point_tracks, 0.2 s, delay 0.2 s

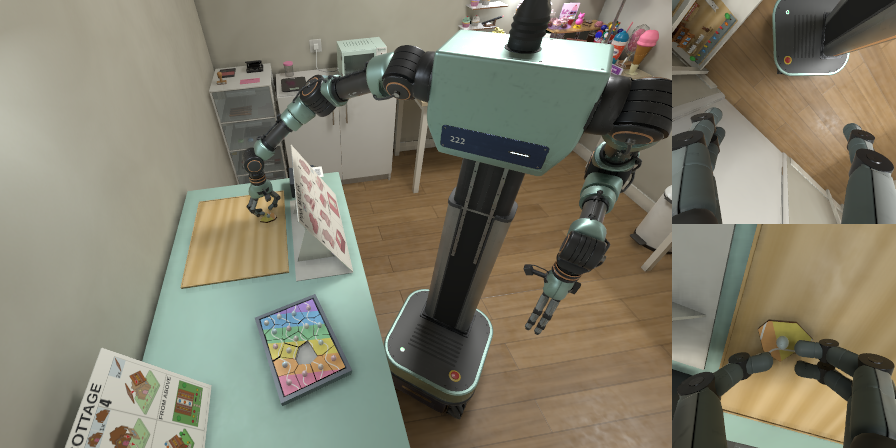R -272 -48 1360, 5 72 69, -82 42 -38, 20, tips 0 -19 129, 12 18 131, -12 18 131. L 556 224 947, 3 71 71, 58 -59 57, 126, tips 0 75 145, 12 -74 147, -12 -74 147. Base. Camera 930, -5 -72 -69
0: (259.1, 186.2, 1.277)
1: (269.9, 208.5, 1.368)
2: (260.7, 212.7, 1.353)
3: (0.000, -0.019, 0.129)
4: (0.012, 0.018, 0.131)
5: (-0.012, 0.018, 0.131)
10: (558.7, 279.4, 0.862)
11: (546.2, 287.0, 0.988)
12: (533.1, 326.1, 0.905)
13: (0.000, 0.075, 0.145)
14: (0.012, -0.074, 0.147)
15: (-0.012, -0.074, 0.147)
base: (0.000, 0.000, 0.000)

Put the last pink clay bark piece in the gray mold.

0: (260.2, 190.9, 1.293)
1: (269.6, 213.3, 1.382)
2: (263.0, 216.3, 1.371)
3: (0.000, -0.015, 0.129)
4: (0.012, 0.011, 0.131)
5: (-0.012, 0.010, 0.131)
10: (558.7, 279.4, 0.862)
11: (546.1, 287.0, 0.988)
12: (533.1, 326.0, 0.905)
